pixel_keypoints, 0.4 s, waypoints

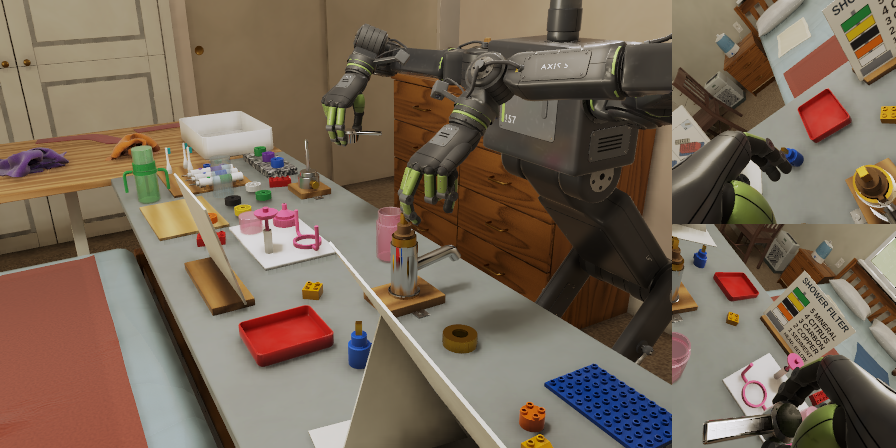R 26 -192 1343, 3 93 37, -66 30 -69, 30, tips 16 23 124, 24 68 125, 7 68 125, -10 43 56, -22 42 50. L 151 -23 965, 4 93 37, 85 -23 47, 56, tips 15 -11 125, 24 -82 125, 6 -83 125, -10 -40 66, -21 -39 60. Base. Camera 546, -4 -93 -37

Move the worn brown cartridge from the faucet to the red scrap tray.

R510288501516368497505372505t503527492i499488496m499486495r500500500l501499501 L567377577585473568549485579t500500500i500499500m500499500r500500499l500500500 B500500500
